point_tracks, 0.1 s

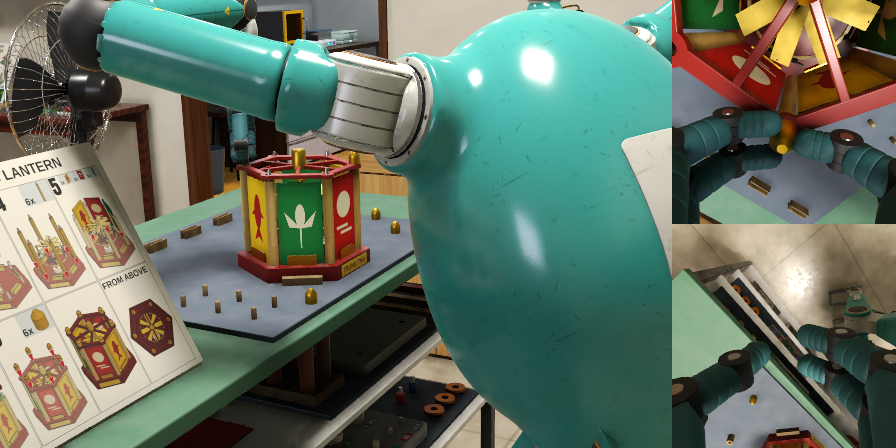R 358 -233 1591, 4 97 25, 43 21 -88, 18, tips 0 -18 145, 12 17 146, -12 17 147. L -143 -94 1421, 4 94 33, 8 32 -94, 6, tips 0 14 129, 12 -9 131, -12 -8 130. Base. Camera 445, -4 -97 -26
0: (543.3, 17.0, 1.561)
1: (535.3, 87.2, 1.608)
2: (549.0, 89.0, 1.575)
3: (0.000, -0.018, 0.145)
4: (0.012, 0.017, 0.146)
5: (-0.012, 0.017, 0.147)
10: (236.9, 84.7, 1.382)
11: (242.5, 164.2, 1.409)
12: (242.7, 159.9, 1.433)
13: (0.000, 0.014, 0.129)
14: (0.012, -0.009, 0.131)
15: (-0.012, -0.008, 0.130)
base: (0.000, 0.000, 0.000)

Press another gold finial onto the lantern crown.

0: (543.3, 17.1, 1.561)
1: (535.3, 87.2, 1.608)
2: (549.1, 89.1, 1.574)
5: (-0.012, 0.016, 0.147)
10: (237.1, 86.7, 1.383)
11: (242.6, 165.6, 1.412)
12: (242.8, 162.2, 1.431)
13: (0.000, 0.015, 0.129)
14: (0.012, -0.010, 0.131)
15: (-0.012, -0.009, 0.130)
